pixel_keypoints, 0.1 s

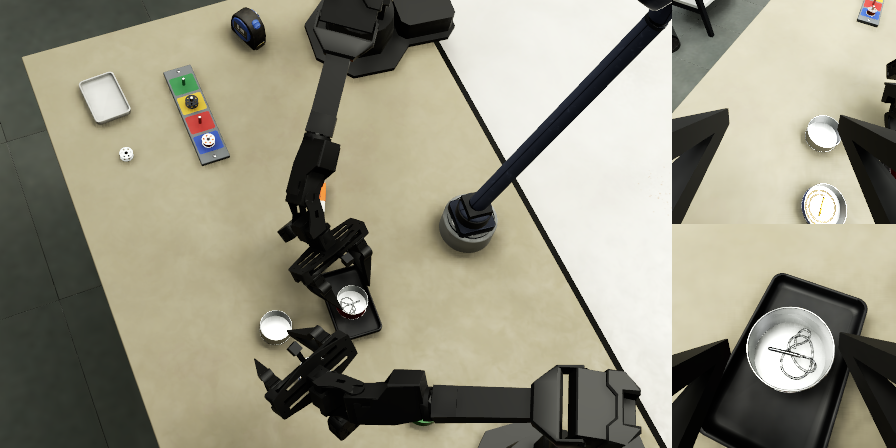R 26 117 1746, 40 79 47, -71 59 -39, 66. L -89 194 1537, -59 -25 77, 72 -60 36, 66. Camera 2445, 9 -45 -89

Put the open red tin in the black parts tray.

R482499483529561483493606482 L486731500461661500420715500
